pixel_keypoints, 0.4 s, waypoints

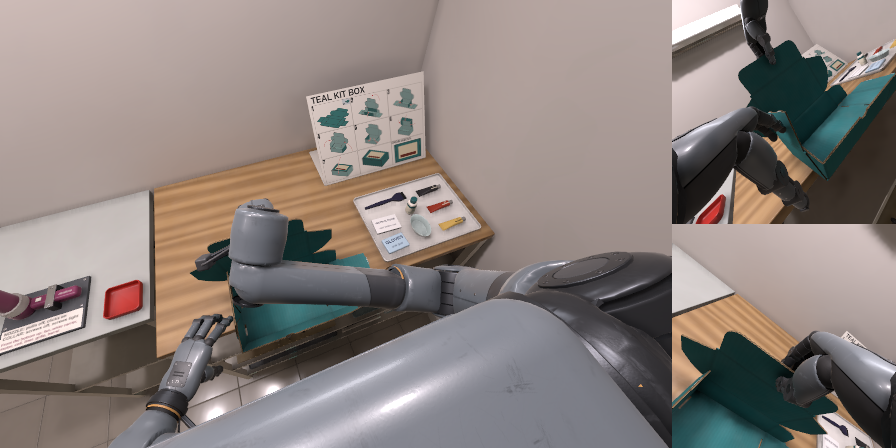R -164 29 588, -3 50 87, -35 -82 46, 0, tips 18 45 120, 25 59 124, 6 60 123, -14 60 122. L -258 271 611, 8 12 99, -7 99 -11, 91, tips 17 7 124, 29 -102 124, 6 -100 125, -17 -100 121. Base. Camera 1613, 0 -55 -84

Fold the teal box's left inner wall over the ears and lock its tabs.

R409474511424526508422515508t503517492i499484493m500496499r500497499 L353710503383719503388638503t500500500i500500501m500500500r500499500 B500500500
